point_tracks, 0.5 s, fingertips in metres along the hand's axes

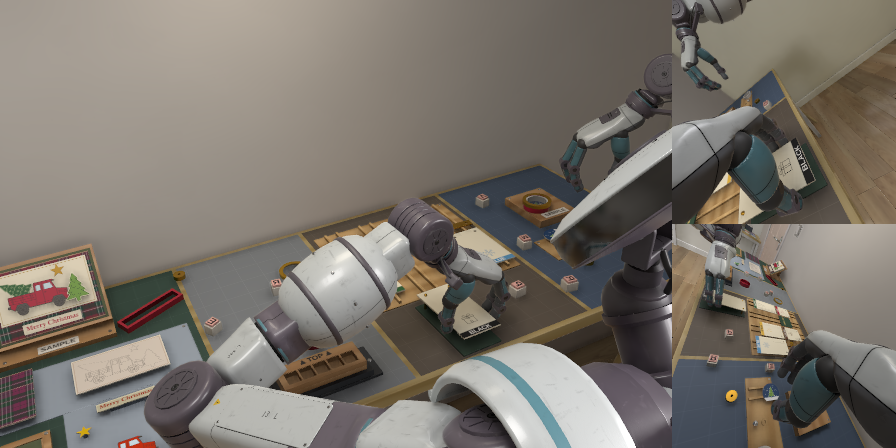R 549 -91 1388, 5 86 51, -99 -4 16, 39, tips 22 28 153, 33 88 154, 9 88 154. L 250 169 1209, 1 82 58, -89 27 -37, 80, tips 22 -6 153, 34 -106 155, 9 -106 155. Base. Camera 819, -5 -86 -51
0: (601.1, 128.0, 1.326)
1: (607.0, 180.8, 1.383)
2: (577.8, 180.1, 1.393)
3 thumb: (0.022, 0.028, 0.153)
4 index: (0.033, 0.088, 0.154)
5 middle: (0.009, 0.088, 0.154)
10: (477.4, 263.7, 1.140)
11: (447.4, 322.9, 1.190)
12: (491.0, 305.7, 1.227)
13 thumb: (0.022, -0.006, 0.153)
14 index: (0.034, -0.106, 0.155)
15 middle: (0.009, -0.106, 0.155)
base: (0.000, 0.000, 0.000)

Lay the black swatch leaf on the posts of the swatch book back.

0: (601.2, 128.0, 1.326)
1: (607.1, 180.8, 1.383)
2: (577.8, 180.1, 1.393)
4 index: (0.034, 0.088, 0.154)
10: (477.2, 265.8, 1.142)
11: (447.7, 324.7, 1.193)
12: (490.6, 307.7, 1.229)
13 thumb: (0.022, -0.007, 0.154)
